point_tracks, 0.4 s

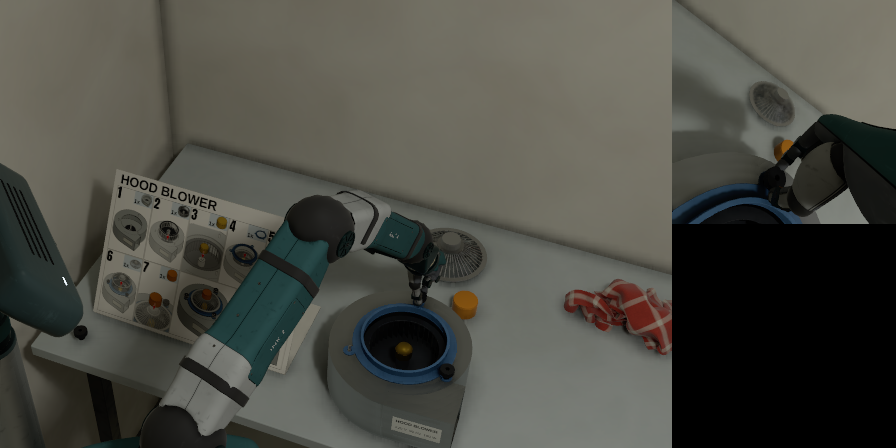R 163 132 1968, -8 78 62, 57 -47 67, 10, tips 8 28 123, 16 61 125, 6 45 65. Base. Camera 1569, 4 -73 -68
0: (428.6, 243.8, 1.894)
1: (416.0, 295.8, 1.958)
2: (423.9, 287.9, 1.978)
3: (0.008, 0.028, 0.123)
4: (0.016, 0.061, 0.125)
5: (0.006, 0.045, 0.065)
base: (0.000, 0.000, 0.000)

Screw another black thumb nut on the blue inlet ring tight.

0: (441.4, 262.0, 1.869)
1: (415.9, 294.2, 1.962)
2: (424.7, 291.5, 1.971)
3: (0.020, 0.050, 0.116)
4: (0.019, 0.041, 0.117)
5: (0.006, 0.045, 0.064)
base: (0.000, 0.000, 0.001)
